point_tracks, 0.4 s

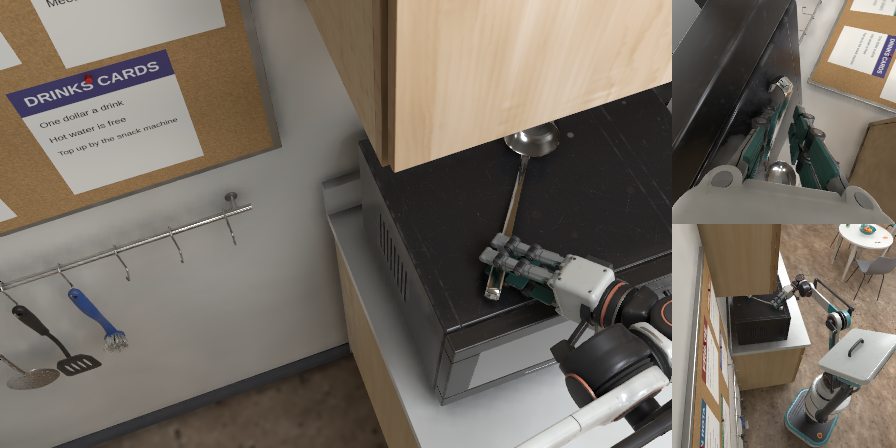R 237 49 994, -67 -32 67, -38 -62 -68, 23. Camera 2113, -6 -49 -87
0: (579.6, 290.5, 0.914)
1: (506.1, 266.9, 1.009)
2: (499.3, 248.9, 0.980)

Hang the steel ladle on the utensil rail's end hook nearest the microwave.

0: (578.8, 290.1, 0.915)
1: (503.6, 261.7, 1.002)
2: (500.5, 253.4, 0.988)
